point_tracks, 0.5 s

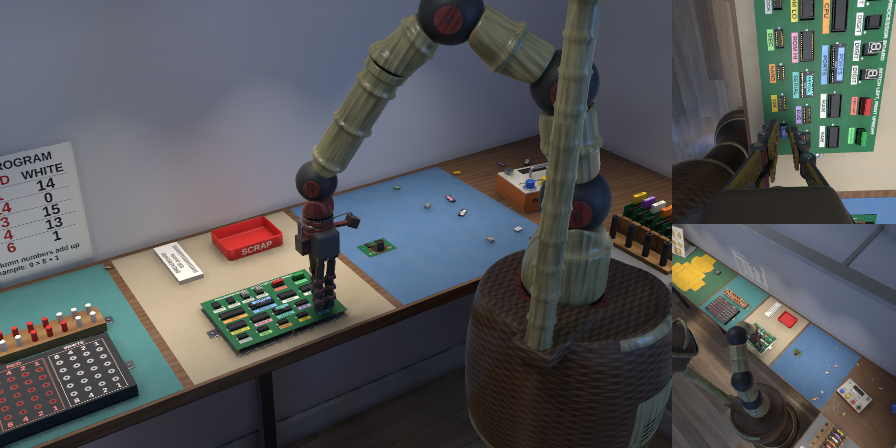R -33 158 1651, 2 87 49, -52 -41 75, 17. Base. Camera 990, -1 -87 -49
0: (317.9, 248.9, 1.593)
1: (324.0, 301.5, 1.638)
2: (315.3, 293.2, 1.665)
base: (0.000, 0.000, 0.000)

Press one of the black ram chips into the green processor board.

0: (343.2, 211.4, 1.623)
1: (346.2, 265.9, 1.661)
2: (341.5, 254.8, 1.701)
